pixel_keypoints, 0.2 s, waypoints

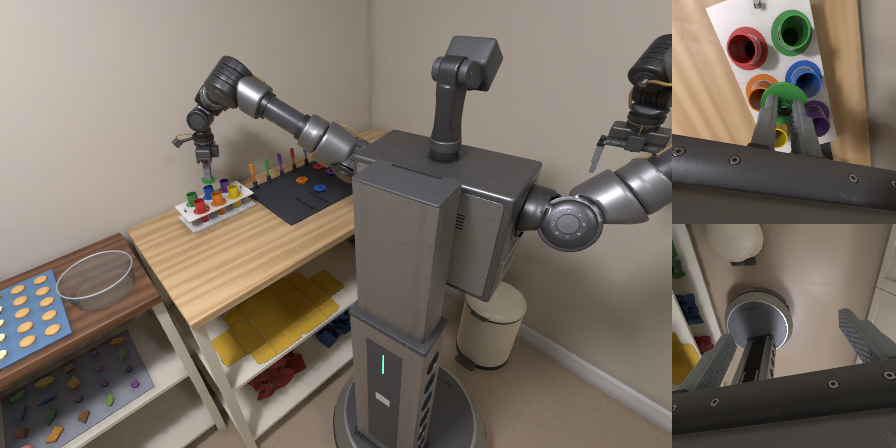R 717 -127 911, 7 81 59, 77 33 -54, 110. L -456 -171 1293, -8 82 56, -19 -57 80, 15. Base. Camera 754, -7 -81 -59

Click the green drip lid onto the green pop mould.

R802355500 L355386497360431494359435501 B500500500
